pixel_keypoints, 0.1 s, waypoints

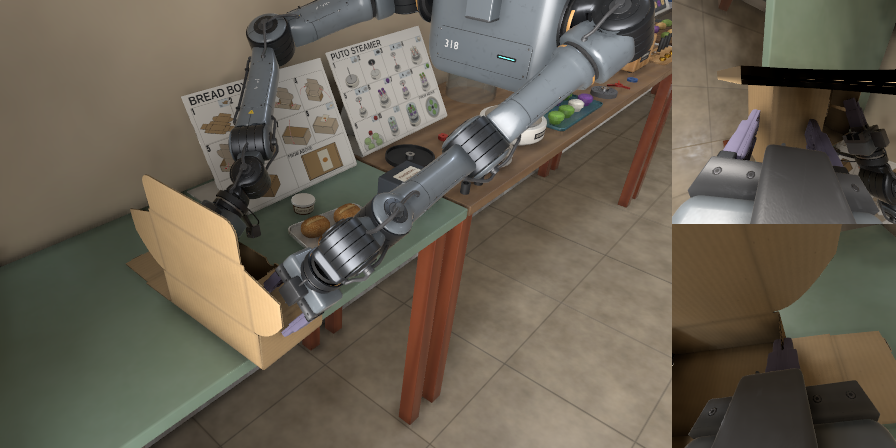R -281 76 1058, -53 81 -26, -79 -35 51, 2. L -94 141 921, -54 52 66, -55 -81 19, 66. Camera 1520, 1 -83 -56

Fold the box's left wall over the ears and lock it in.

R391484502358563504352557501 L461554537430616523455650514
